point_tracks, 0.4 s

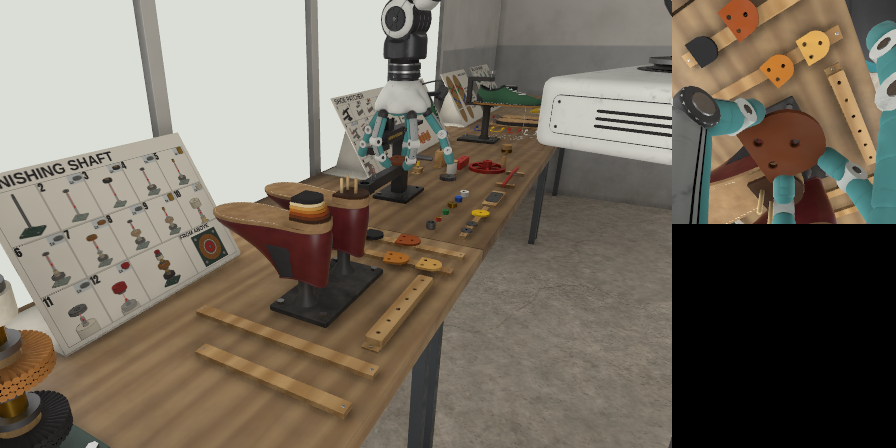R 127 -130 934, 1 93 38, -38 35 -85, 54, tips 0 -36 146, 89 -29 145, 21 29 146, -20 27 146, -90 -29 145. Camera 464, -1 -93 -37
0: (402.3, 94.4, 0.889)
1: (404.6, 152.8, 0.966)
2: (394.5, 161.7, 0.903)
3: (0.000, -0.036, 0.146)
4: (0.089, -0.029, 0.145)
5: (0.021, 0.029, 0.146)
6: (-0.020, 0.027, 0.146)
7: (-0.090, -0.029, 0.145)

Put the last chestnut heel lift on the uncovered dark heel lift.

0: (360.2, 101.8, 0.854)
1: (363.8, 162.8, 0.924)
2: (354.1, 170.6, 0.873)
3: (0.000, -0.026, 0.143)
4: (0.090, -0.029, 0.145)
5: (0.019, 0.020, 0.144)
6: (-0.018, 0.022, 0.145)
7: (-0.089, -0.029, 0.145)
